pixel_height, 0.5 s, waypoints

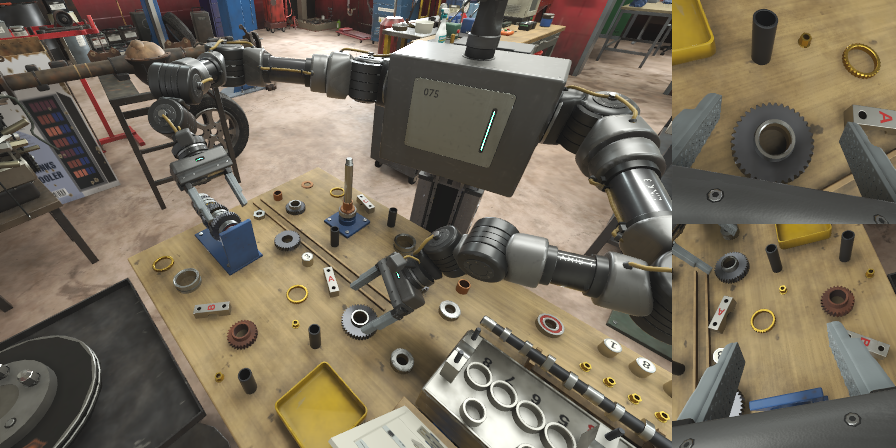R -229 404 501, 51 66 -56, -74 0 -67, 67. L 56 551 364, -74 66 -12, -17 -1 99, 95. Base. Camera 618, 0 67 75, 100 0 0

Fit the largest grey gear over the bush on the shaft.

R225207215500500500500 L360317018500500500500
